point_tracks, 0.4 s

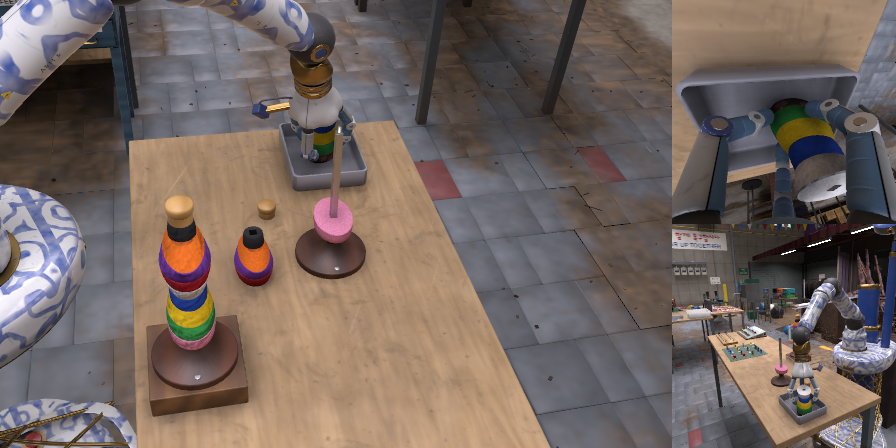R -32 -139 1309, 2 53 85, 29 -81 50, 45, tips 0 -21 146, 32 16 146, -31 16 146. Base. Camera 1610, 6 -74 -67
0: (313.4, 97.6, 1.207)
1: (310.9, 158.1, 1.292)
2: (322.0, 129.7, 1.325)
3: (0.000, -0.021, 0.146)
4: (0.032, 0.016, 0.146)
5: (-0.031, 0.016, 0.146)
base: (0.000, 0.000, 0.000)

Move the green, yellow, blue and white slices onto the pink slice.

0: (313.8, 90.9, 1.198)
1: (312.6, 148.8, 1.287)
2: (321.1, 127.2, 1.313)
3: (0.000, -0.014, 0.142)
4: (0.016, 0.010, 0.141)
5: (-0.015, 0.010, 0.141)
